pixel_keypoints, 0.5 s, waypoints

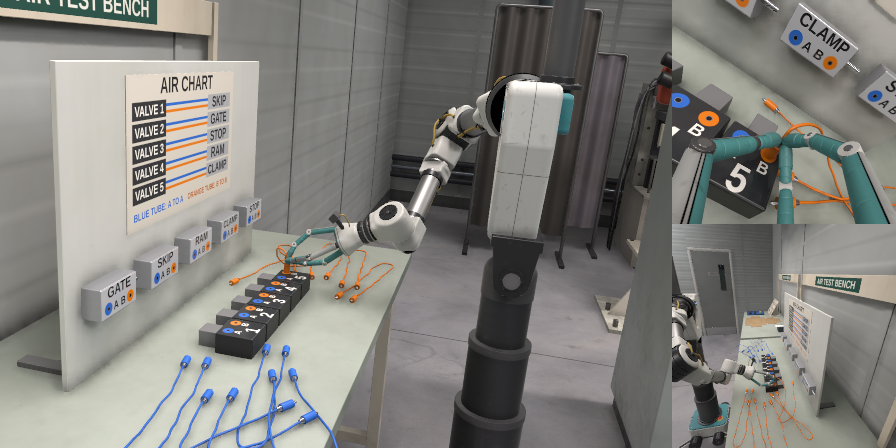R -117 89 1645, -89 33 32, 22 -30 93, 1, tips 0 -10 199, 4 2 200, -4 5 197. Base. Camera 607, 7 -96 -26

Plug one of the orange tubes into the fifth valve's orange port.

R495524500454549502455545498t500506498i488493495m502496499 B500500500
